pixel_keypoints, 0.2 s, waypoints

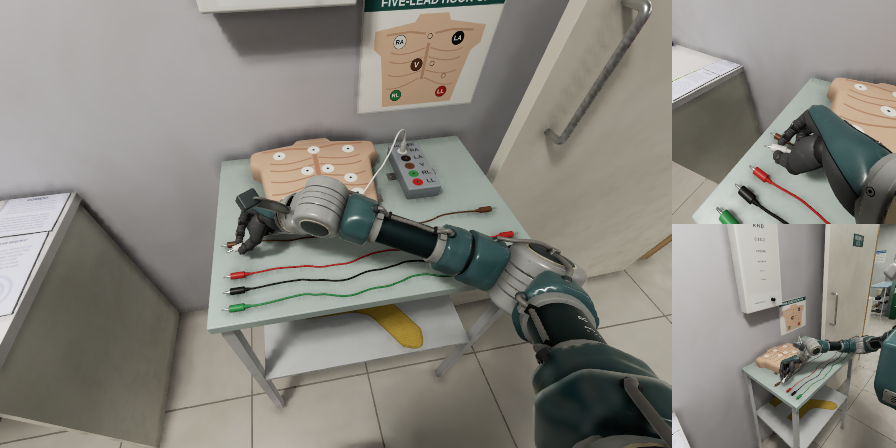R -180 36 600, -54 70 47, -41 -71 57, 1, tips 15 34 124, 16 57 125, 6 44 66, -10 41 58, -21 40 53. Base. Head -10 50. Camera 529, 0 -64 -77

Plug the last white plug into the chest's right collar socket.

R413390434410472492407464484t501505499i500497499m500501500r500501501l500501501 B500499500
